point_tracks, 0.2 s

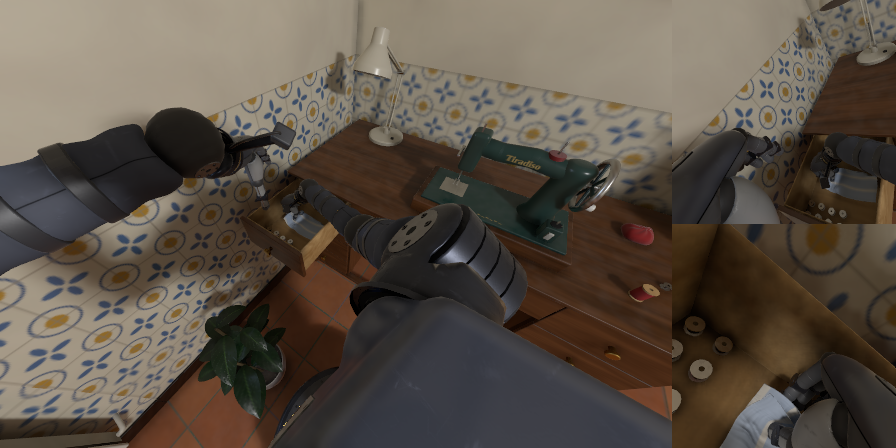R -186 -31 965, 0 65 76, -82 -44 38, 6, tips 15 36 124, 21 56 125, 3 59 126, -13 59 122, -29 61 110. L -149 -90 471, 8 47 88, 15 87 -47, 96, tips 15 12 123, 21 -106 124, 4 -106 125, -13 -107 122, -28 -104 102. Camera 1349, 0 -65 -76
0: (286.8, 194.9, 0.874)
1: (293.7, 217.1, 0.960)
2: (289.1, 214.5, 0.970)
3: (0.015, 0.036, 0.124)
4: (0.021, 0.056, 0.125)
5: (0.003, 0.059, 0.126)
6: (-0.013, 0.059, 0.122)
7: (-0.029, 0.061, 0.110)
10: (236.8, 132.6, 0.365)
11: (263.7, 202.7, 0.444)
12: (263.6, 159.3, 0.499)
13: (0.015, 0.012, 0.123)
14: (0.021, -0.106, 0.124)
15: (0.004, -0.106, 0.125)
16: (-0.013, -0.107, 0.122)
17: (-0.028, -0.104, 0.102)

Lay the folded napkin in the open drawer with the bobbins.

0: (286.8, 194.9, 0.874)
1: (295.6, 218.2, 0.956)
2: (287.2, 213.4, 0.974)
3: (0.015, 0.026, 0.124)
4: (0.021, 0.068, 0.125)
5: (0.004, 0.068, 0.125)
6: (-0.013, 0.067, 0.122)
7: (-0.027, 0.068, 0.109)
10: (236.9, 132.6, 0.366)
11: (263.8, 202.7, 0.444)
12: (263.6, 159.3, 0.499)
